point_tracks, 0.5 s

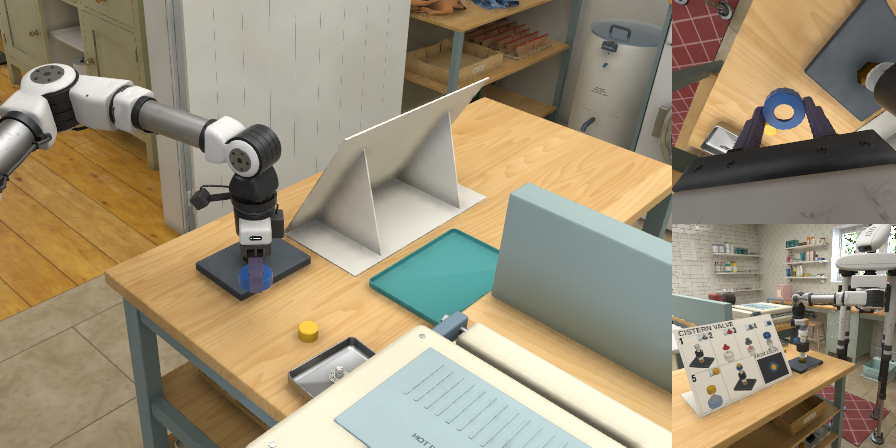R -131 81 1258, -4 84 54, -12 -54 83, 53. Base. Camera 845, 4 -84 -54
0: (253.4, 209.8, 1.193)
1: (255.2, 286.3, 1.227)
2: (253.8, 259.5, 1.288)
base: (0.000, 0.000, 0.000)

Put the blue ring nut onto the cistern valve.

0: (253.4, 178.2, 1.182)
1: (270.4, 249.1, 1.234)
2: (238.2, 237.8, 1.258)
